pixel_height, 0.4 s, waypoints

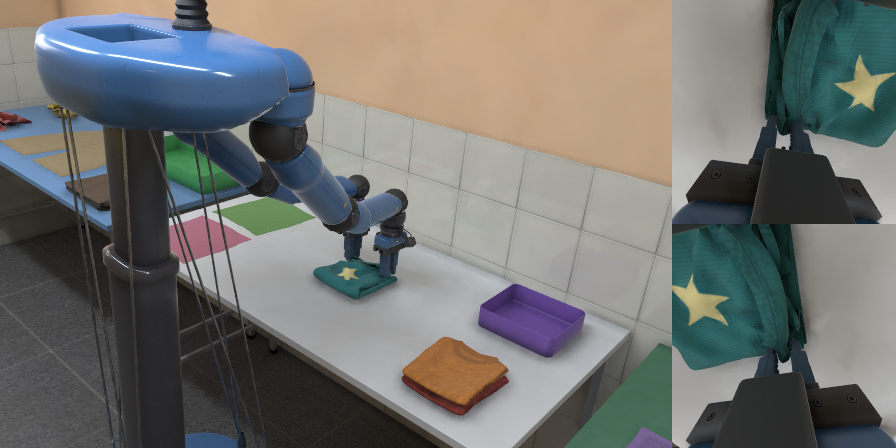R 202 910 1732, 0 100 -1, 71 1 70, 22. L 98 910 1839, -1 100 0, -72 -1 -69, 22. Base. Camera 953, 2 40 91, 100 -5 0

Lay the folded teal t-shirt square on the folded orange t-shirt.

R393266048500500500504 L357249047500500500504 B500500500
